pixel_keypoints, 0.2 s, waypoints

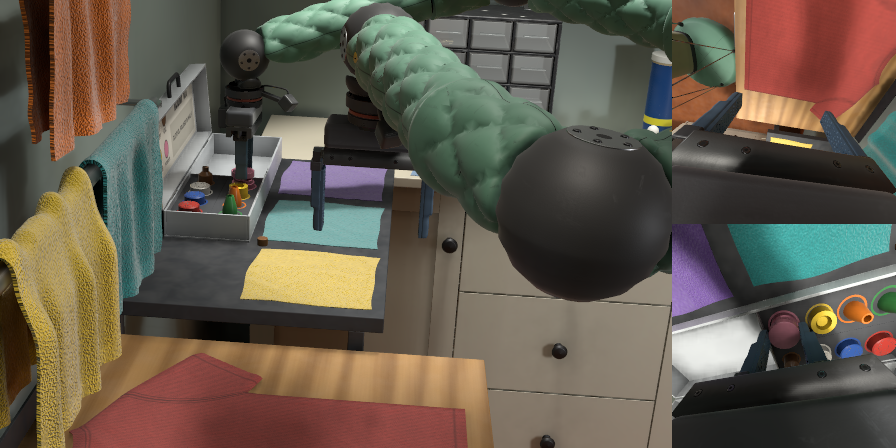R -167 -102 1979, -4 93 36, -10 36 -93, 41. L 40 -2 1257, -4 93 37, -99 -7 8, 110. Base. Camera 708, 4 -93 -37

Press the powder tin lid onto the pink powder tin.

R408324500410413498405426502 L540348499478489500589504500 B500500500
